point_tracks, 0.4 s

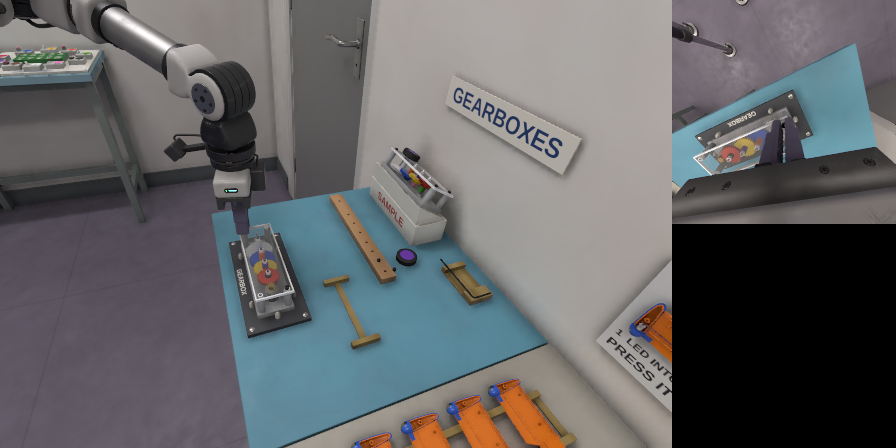R -160 1 587, -6 78 63, -14 -63 77, 5. Base. Camera 444, 5 -78 -63
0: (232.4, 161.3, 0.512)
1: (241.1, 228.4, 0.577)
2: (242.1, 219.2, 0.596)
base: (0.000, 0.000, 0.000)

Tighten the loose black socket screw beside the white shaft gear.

0: (232.1, 160.9, 0.512)
1: (236.5, 229.8, 0.573)
2: (246.4, 217.8, 0.600)
